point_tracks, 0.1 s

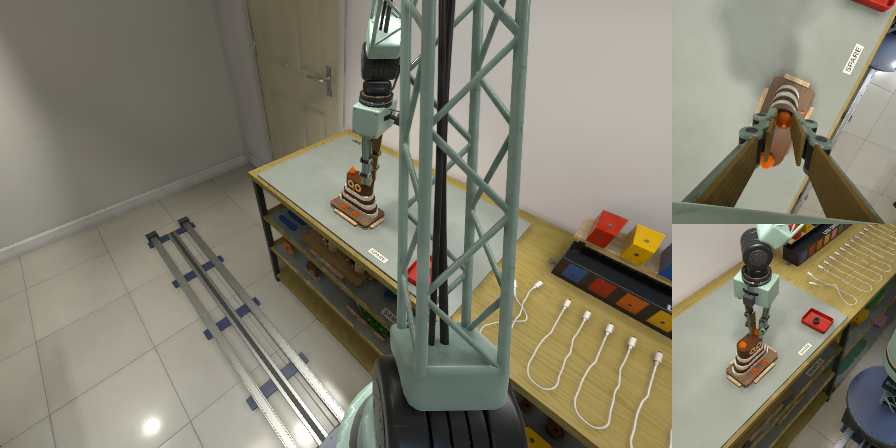R 108 -157 962, 0 73 68, -54 58 -61, 23. Camera 727, 0 -73 -68
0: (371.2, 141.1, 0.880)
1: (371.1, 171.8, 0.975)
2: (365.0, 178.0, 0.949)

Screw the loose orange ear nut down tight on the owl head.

0: (371.1, 141.0, 0.880)
1: (372.3, 172.8, 0.970)
2: (363.9, 176.8, 0.954)
